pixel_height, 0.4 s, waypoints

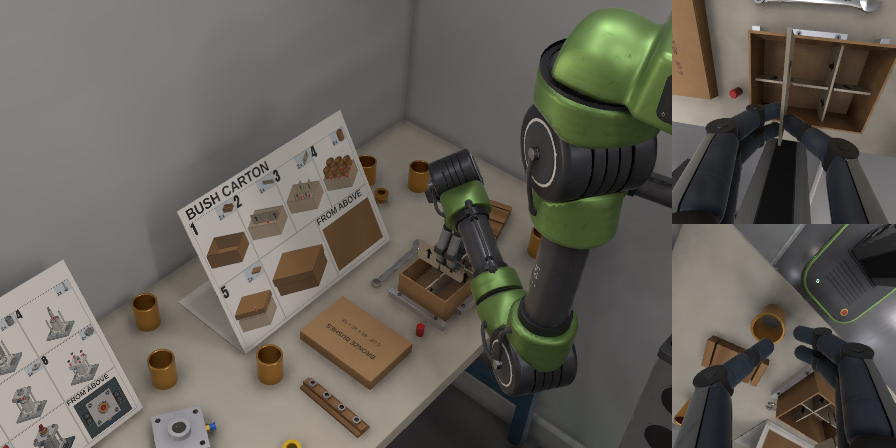R 450 1142 1254, 0 100 5, 10 5 -99, 20, tips 0 -19 145, 12 18 147, -12 18 147. L 243 1131 1136, -9 99 -9, 66 13 74, 0, tips 0 6 145, 12 -9 146, -12 -9 146. Base. Camera 1249, 1 68 74, 100 -2 0

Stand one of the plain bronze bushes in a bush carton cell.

R549226095500500500501t500500500i500500500m500500500 L453259117499502500500t500484492i500513494m500514494 B500500500
